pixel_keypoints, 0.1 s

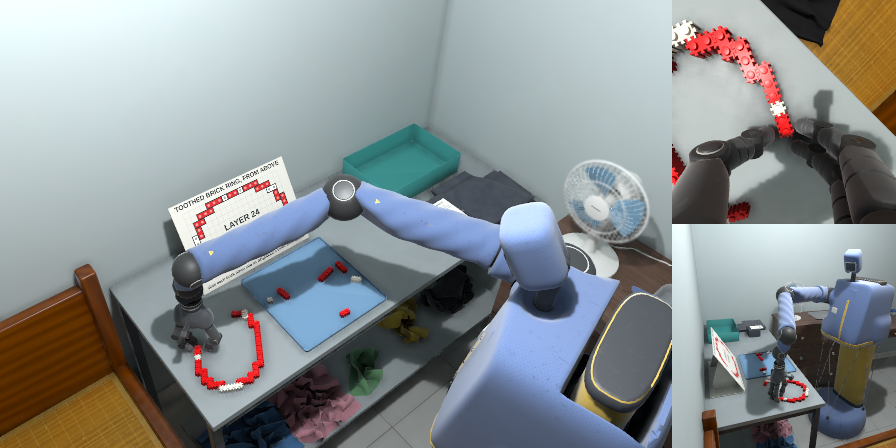R -398 349 1810, -4 73 68, -98 -17 13, 24, tips 0 -24 177, 15 23 178, -15 22 178. Base. Camera 2320, 3 -72 -69

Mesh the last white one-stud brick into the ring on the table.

R358638499368679499357675499t500501500i500500500m500500500 B500500500
